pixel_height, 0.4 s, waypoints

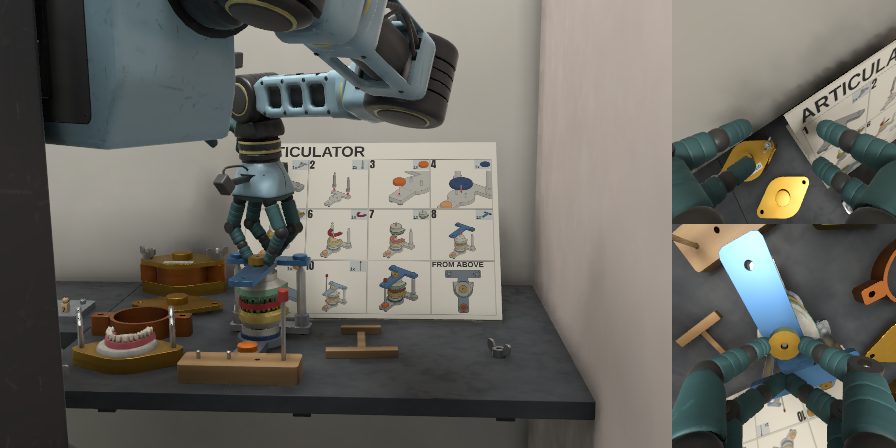R -104 266 1177, 3 100 4, -83 0 56, 20, tips 18 -18 130, 19 19 130, -19 6 127, -19 -5 127. L -170 129 1409, 31 79 53, 78 11 -62, 49, tips 18 33 116, 19 -33 116, -19 -32 116, -19 32 116. Base. Camera 398, 0 19 98, 100 1 0

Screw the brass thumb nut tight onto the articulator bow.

R271255131500622500486t500516494i500476489m500490495r500509495 L234141270500500500501t500499500i500500500m500500500r500500501 B500500500
